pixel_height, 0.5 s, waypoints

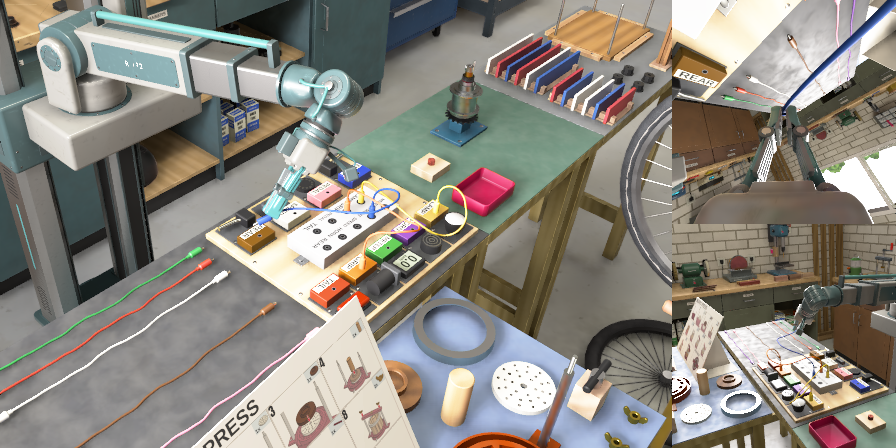R -73 801 1016, -47 73 -50, 30 -40 -87, 5. Camera 960, 3 63 77, 100 -5 0

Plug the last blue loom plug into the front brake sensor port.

R307143225485514448495
